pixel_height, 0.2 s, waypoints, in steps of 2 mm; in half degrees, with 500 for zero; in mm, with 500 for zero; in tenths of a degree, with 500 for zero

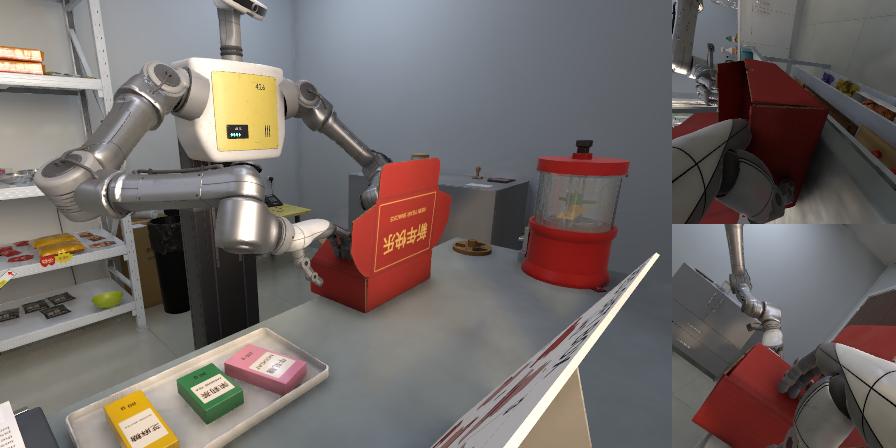R -16 275 715, 39 86 33, 60 -51 61, 62, tips 12 12 134, 25 88 135, 7 91 135, -11 90 131. L 194 334 898, 52 68 -52, 69 2 72, 6, tips 19 -53 128, 27 -74 137, 7 -75 135, -13 -75 133. Base. Camera 1165, 0 25 97, 100 0 0

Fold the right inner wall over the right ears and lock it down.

R338267439494503496501t500499500i500502500m500498500 L411263411498500496494t501494497i500503499m500503499r500501499 B500500500
